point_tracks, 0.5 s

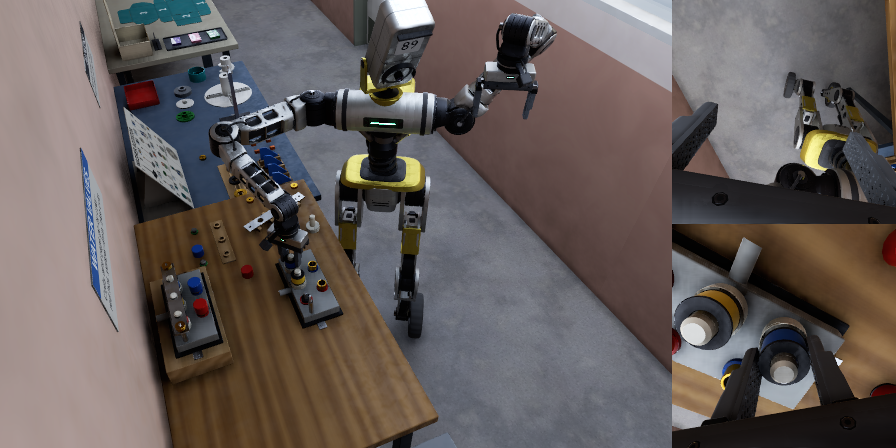R -134 106 1558, 3 72 70, -89 -30 34, 39. L 407 -278 1297, 3 72 70, -99 -8 11, 110. Base. Camera 2097, -3 -72 -70
0: (286.2, 230.2, 1.474)
1: (298.5, 261.9, 1.548)
2: (281.4, 255.6, 1.568)
10: (509.6, 66.1, 1.213)
11: (472.8, 109.6, 1.304)
12: (526.6, 112.3, 1.289)
base: (0.000, 0.000, 0.000)

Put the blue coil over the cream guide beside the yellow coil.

0: (286.3, 230.6, 1.476)
1: (300.1, 262.8, 1.547)
2: (280.0, 255.4, 1.571)
10: (509.7, 66.1, 1.213)
11: (472.8, 109.6, 1.304)
12: (526.7, 112.3, 1.289)
